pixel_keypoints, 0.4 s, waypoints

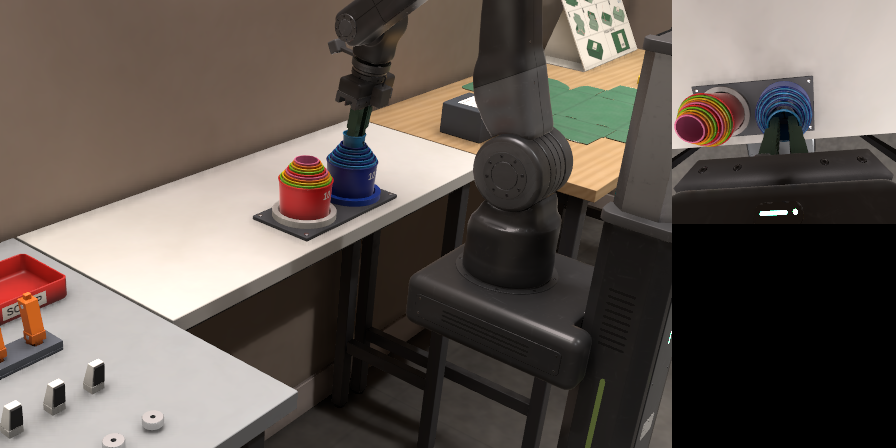R 36 -164 1653, -18 84 50, 62 -30 73, 11. Base. Camera 1478, 6 -90 -42

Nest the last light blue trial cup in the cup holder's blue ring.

R530291504511383503523376505 B500500500
